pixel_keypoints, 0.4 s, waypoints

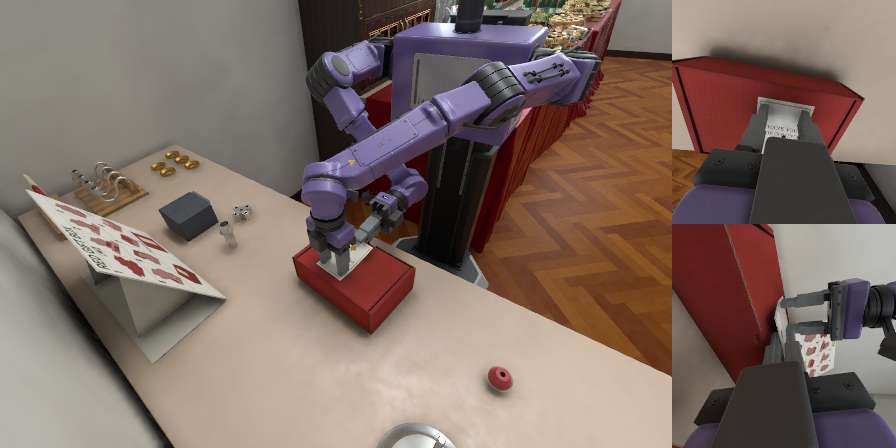R 57 37 732, -66 65 -38, -20 -64 -74, 8. L -4 87 688, 8 74 66, -72 -42 55, 44. Base. Camera 1393, -9 -74 -67

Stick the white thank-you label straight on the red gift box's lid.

R556468512529522517527508510 L492500502487547506509570501 B500500500
